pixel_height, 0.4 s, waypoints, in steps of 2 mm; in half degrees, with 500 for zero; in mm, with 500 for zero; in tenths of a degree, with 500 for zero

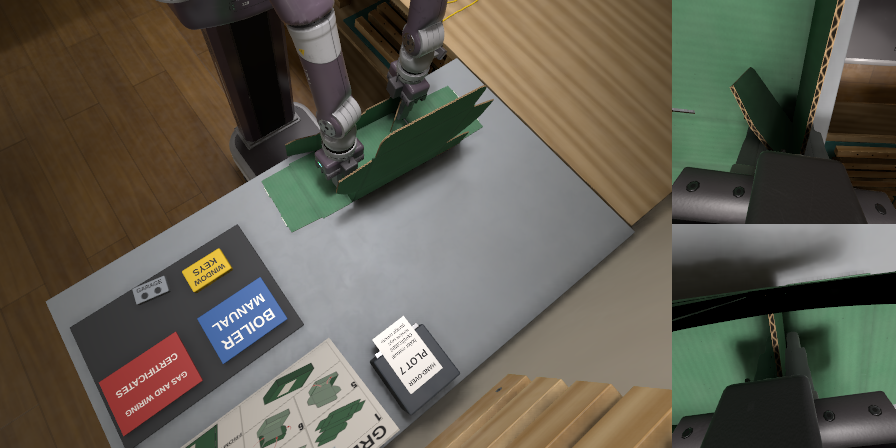R 31 770 389, 5 100 -7, -83 0 -56, 8. L 180 759 586, -2 100 1, -47 -2 88, 28. Base. Camera 1607, 3 94 34, 100 -3 0

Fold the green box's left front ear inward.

R339179414500499499497 L390110423499499499485 B500500500
